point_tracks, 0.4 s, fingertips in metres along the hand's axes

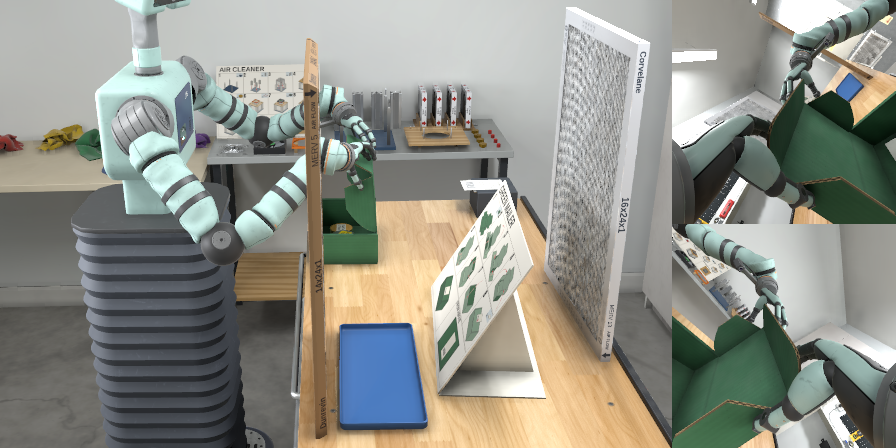R 69 -125 1959, 44 57 69, 29 -82 50, 75, tips 11 -5 104, 18 82 105, 3 83 106. L 74 -188 2109, 42 90 -9, -25 21 95, 74, tips 11 5 104, 18 -82 105, 4 -82 105. Base. Camera 1821, -2 -92 -39
0: (342.1, 137.4, 1.876)
1: (358.6, 186.1, 1.935)
2: (369.5, 154.6, 1.982)
3 thumb: (0.011, -0.005, 0.104)
4 index: (0.018, 0.082, 0.105)
5 middle: (0.003, 0.083, 0.106)
10: (344.3, 107.3, 2.120)
11: (358.9, 154.6, 2.154)
12: (369.4, 143.7, 2.065)
13 thumb: (0.011, 0.005, 0.104)
14 index: (0.018, -0.082, 0.105)
15 middle: (0.004, -0.082, 0.105)
base: (0.000, 0.000, 0.000)

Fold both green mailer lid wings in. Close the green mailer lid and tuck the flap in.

0: (325.9, 149.4, 1.874)
1: (343.9, 192.7, 1.947)
2: (346.4, 163.9, 1.989)
3 thumb: (0.013, 0.004, 0.105)
4 index: (0.018, 0.077, 0.106)
5 middle: (0.003, 0.080, 0.106)
10: (330.4, 115.0, 2.143)
11: (345.7, 162.2, 2.163)
12: (347.4, 151.2, 2.074)
13 thumb: (0.013, 0.002, 0.105)
14 index: (0.018, -0.081, 0.105)
